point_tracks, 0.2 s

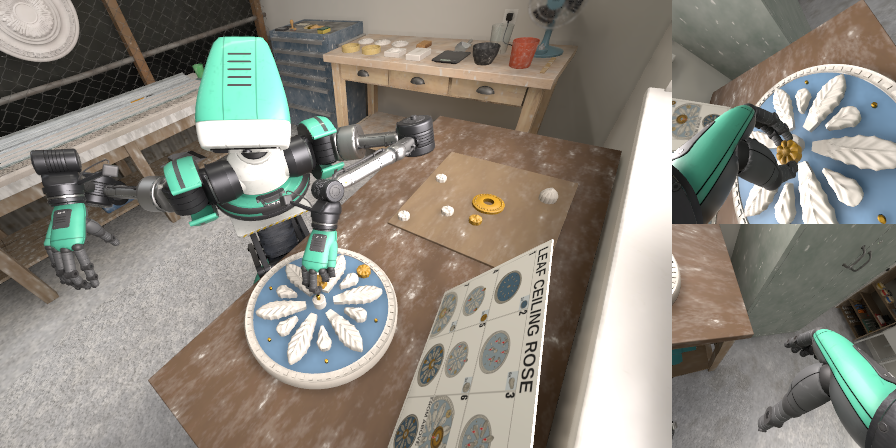R -516 82 674, 11 71 69, 11 69 -72, 96, tips 15 -12 123, 21 106 124, 4 107 126, -12 107 121, -28 104 102. L -42 135 744, 11 72 69, 29 -68 67, 28, tips 15 -26 124, 25 -68 125, 6 -69 125, -10 -43 56, -22 -41 51. Base. Camera 1486, -10 -73 -68
0: (62.9, 221.4, 0.590)
1: (113.4, 241.0, 0.715)
2: (90.0, 281.6, 0.632)
3: (0.015, -0.012, 0.123)
4: (0.021, 0.106, 0.124)
5: (0.004, 0.107, 0.126)
6: (-0.012, 0.107, 0.121)
7: (-0.028, 0.104, 0.102)
10: (309.4, 245.2, 0.662)
11: (320.8, 270.4, 0.760)
12: (314.4, 286.0, 0.728)
13: (0.015, -0.026, 0.124)
14: (0.025, -0.068, 0.125)
15: (0.006, -0.069, 0.125)
16: (-0.010, -0.043, 0.056)
17: (-0.022, -0.041, 0.051)
base: (0.000, 0.000, 0.000)

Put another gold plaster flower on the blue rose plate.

0: (62.9, 221.3, 0.591)
1: (113.3, 240.9, 0.716)
2: (90.0, 281.5, 0.633)
7: (-0.028, 0.104, 0.103)
10: (284.7, 245.5, 0.669)
11: (298.2, 272.8, 0.762)
12: (292.7, 283.4, 0.740)
13: (0.018, -0.051, 0.115)
14: (0.022, -0.054, 0.121)
15: (0.005, -0.057, 0.120)
17: (-0.021, -0.041, 0.051)
